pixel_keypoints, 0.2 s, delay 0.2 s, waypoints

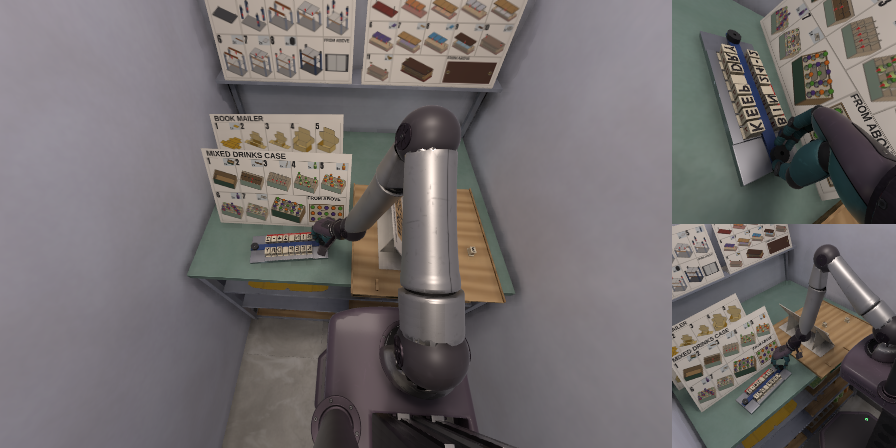R -52 64 904, -4 53 85, -73 -59 34, 18, tips 13 30 124, 24 62 125, 5 64 125, -10 41 58, -21 40 52. Base. Head 3 57. Camera 841, 0 -54 -84

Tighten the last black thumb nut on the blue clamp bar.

R484500499485528501485519500t506525490i498487496m500486494r499501499l500500500 B499500500
